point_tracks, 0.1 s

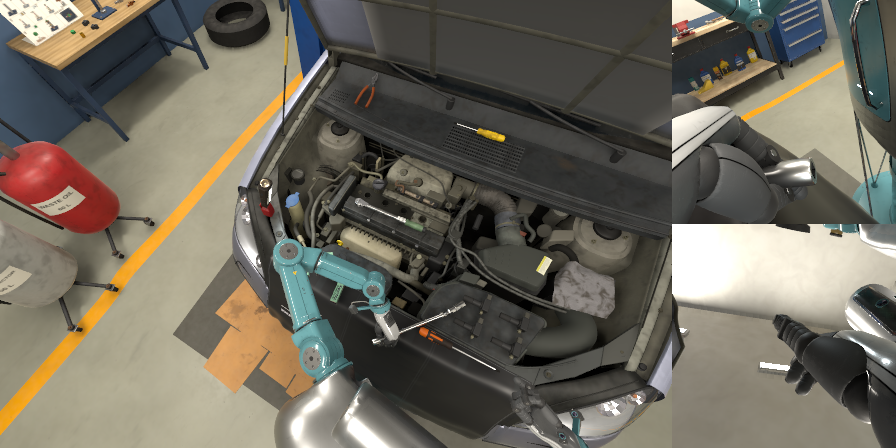R 421 328 599, -1 -86 -51, -97 -11 20, 0, tips 65 96 80, 23 80 105, 5 84 111. L 149 396 1052, -17 73 66, -72 -55 43, 0, tips 13 -49 120, 21 -44 124, 5 -52 125. Base. Camera 2006, -7 -48 -88
0: (536.9, 429.5, 0.660)
1: (562.8, 397.1, 0.597)
2: (551.0, 394.8, 0.601)
3: (0.065, 0.096, 0.080)
4: (0.023, 0.080, 0.105)
5: (0.005, 0.084, 0.111)
10: (390.1, 322.9, 0.973)
11: (377.4, 339.6, 1.057)
12: (382.1, 343.9, 1.048)
13: (0.013, -0.049, 0.120)
14: (0.021, -0.044, 0.124)
15: (0.005, -0.052, 0.125)
base: (0.000, 0.000, 0.000)

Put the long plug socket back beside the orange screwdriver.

0: (537.0, 429.5, 0.660)
1: (562.8, 397.2, 0.597)
2: (551.1, 394.8, 0.601)
3: (0.064, 0.095, 0.080)
4: (0.023, 0.081, 0.105)
5: (0.005, 0.085, 0.111)
10: (388.8, 320.4, 0.976)
11: (377.5, 338.3, 1.057)
12: (382.5, 342.1, 1.050)
13: (0.022, -0.081, 0.099)
14: (0.018, -0.026, 0.113)
15: (0.005, -0.038, 0.117)
